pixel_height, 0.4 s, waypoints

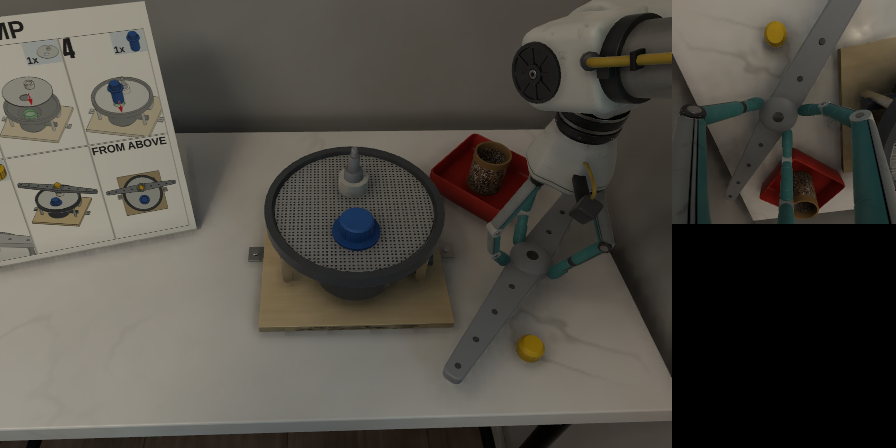R 245 506 394, 0 100 0, -77 0 63, 45, tips 0 -37 199, 19 16 197, -19 17 197. Base. Camera 560, 1 75 66, 100 -1 0

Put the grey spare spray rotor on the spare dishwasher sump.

R509198140500518501485t500524495i495480496m504479496 B500500500
